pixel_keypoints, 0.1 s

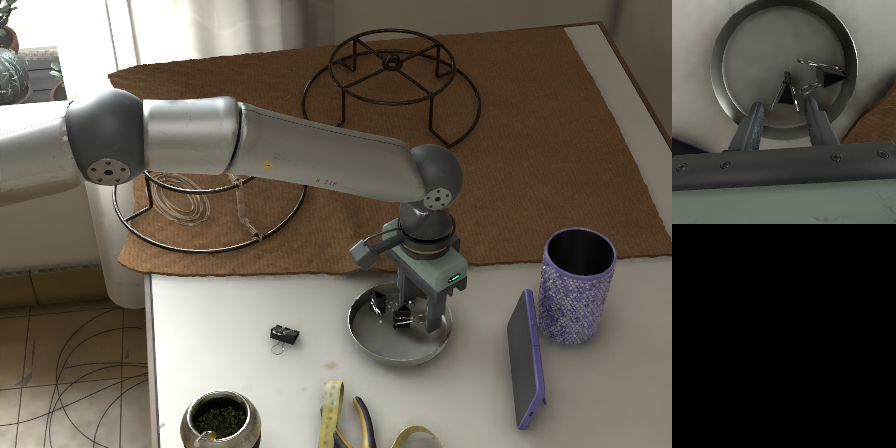R 107 109 1426, 1 72 69, -58 -56 59, 42. Camera 1090, -1 -72 -69

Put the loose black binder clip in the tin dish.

R587517495598640495568596495
